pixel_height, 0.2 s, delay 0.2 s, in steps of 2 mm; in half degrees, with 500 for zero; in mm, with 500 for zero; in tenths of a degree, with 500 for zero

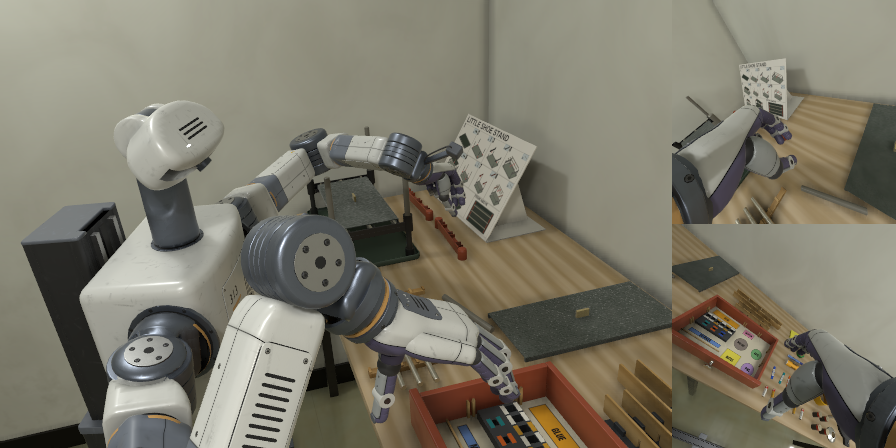R 55 389 418, 6 100 3, 97 -6 24, 96, tips 15 -12 123, 21 106 124, 4 106 125, -13 107 122, -28 104 102. L 209 509 1123, 34 94 3, -42 17 -89, 25, tips 15 -27 125, 24 -67 126, 6 -67 126, -10 -40 65, -22 -39 60. Base. Camera 1572, -5 42 90, 99 11 0

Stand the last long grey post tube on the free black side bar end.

R434391592500500500500 L468254480503527524501t500501500i500500500m500500500r500499501l500500500 B500500500
